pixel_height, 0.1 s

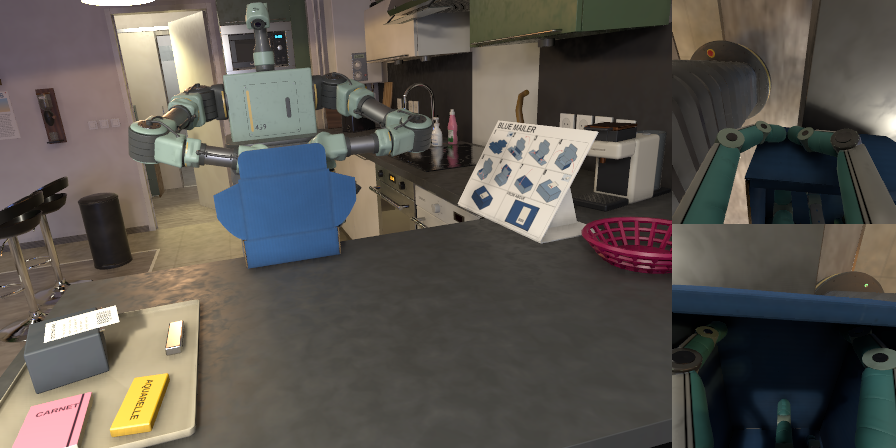R -208 432 1199, 0 100 0, 24 1 97, 136, tips 0 -77 146, 65 38 147, -65 38 147. L -55 426 1287, -1 100 -1, 72 0 -69, 14, tips 0 13 142, 10 -1 140, -18 -12 143. Base. Camera 451, -3 30 95, 100 9 0

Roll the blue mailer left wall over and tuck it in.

R272248019500500500499t500501500i500500500m500500500 L330232023500500499486t500485492i479501488m528522480 B500500500
